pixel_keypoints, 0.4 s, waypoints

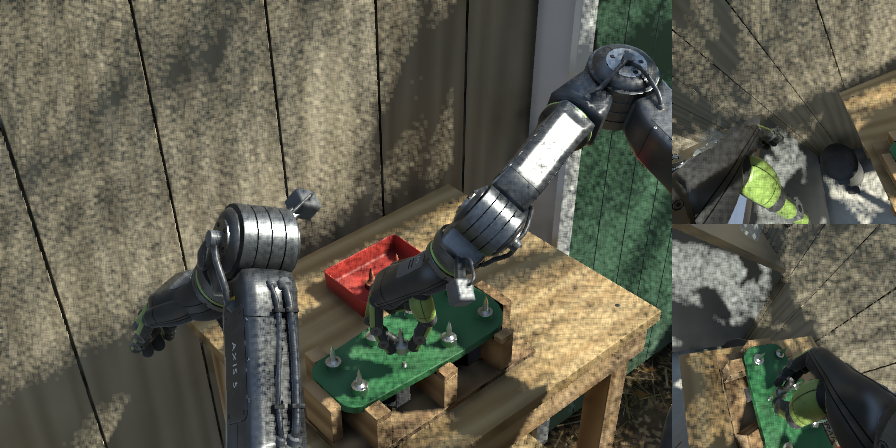R 85 153 1146, 7 81 59, -97 -9 24, 13, tips 15 32 124, 24 60 125, 6 61 125, -10 42 56, -22 42 51. L -140 138 950, 6 81 59, 85 27 -46, 96, tips 15 12 123, 21 -106 124, 4 -106 125, -13 -107 122, -28 -104 102. Base. Camera 918, -6 -81 -59

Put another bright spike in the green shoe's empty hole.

R564573503574681504558678501t502522491i498489496m499487494r500500500l501500501 L353560500 B500500500
